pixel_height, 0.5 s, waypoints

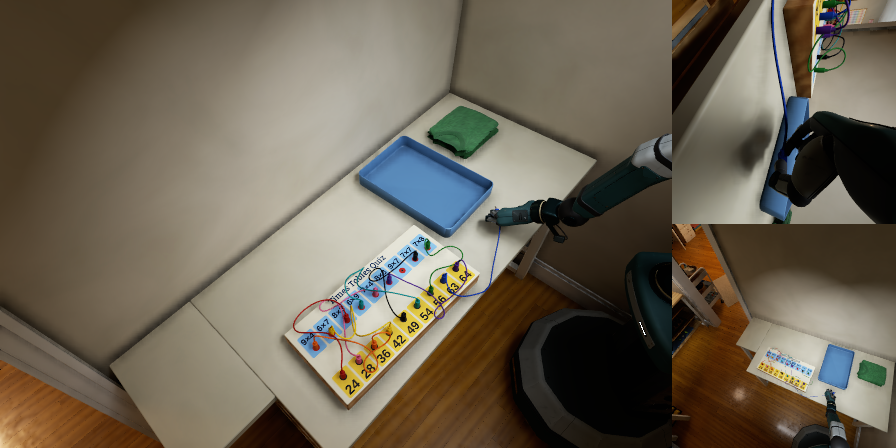R 406 1060 825, -12 67 74, -99 0 -16, 1, tips 18 35 106, 18 58 108, 7 44 63. Base. Camera 1098, -6 79 61, 100 8 0

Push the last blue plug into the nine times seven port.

R492203117462521521499t501508495i501493496m500501499 B500500500
